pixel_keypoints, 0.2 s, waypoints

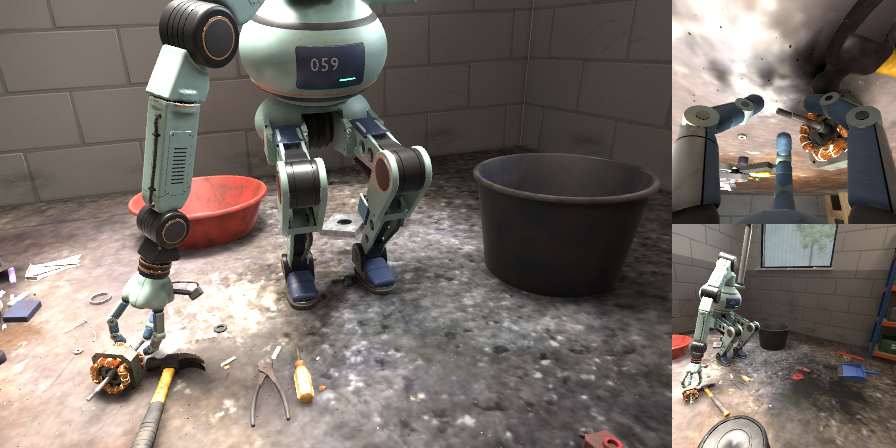R -395 234 948, -28 93 24, -14 20 -97, 47, tips 0 -31 147, 27 15 146, -27 16 146. Camera 592, -5 -93 -37

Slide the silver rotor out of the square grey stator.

R316595502314663505295687499t500499500i500500500m500500500
